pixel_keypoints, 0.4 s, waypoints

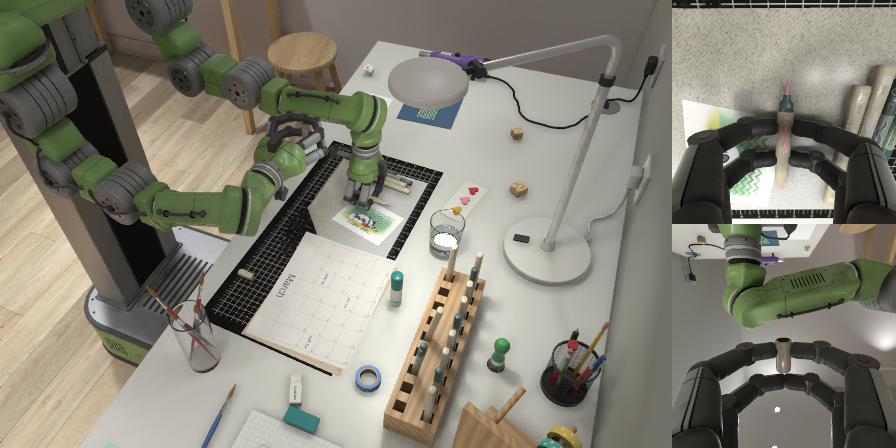R -54 -193 1101, 41 -68 60, -91 -27 31, 9, tips 19 -12 130, 18 12 130, -18 6 130, -18 -6 130. L 71 -58 1377, 4 68 73, 47 -66 58, 9, tips 18 13 129, 18 -12 129, -18 -13 129, -18 11 129. Base. Camera 973, -4 -68 -73

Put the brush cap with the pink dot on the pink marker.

R441405500475349501466346499t500516490i500478486m500479483r500522483 L528396488530450487527457491t500487492i500522486m500521487r500477485 B501499500
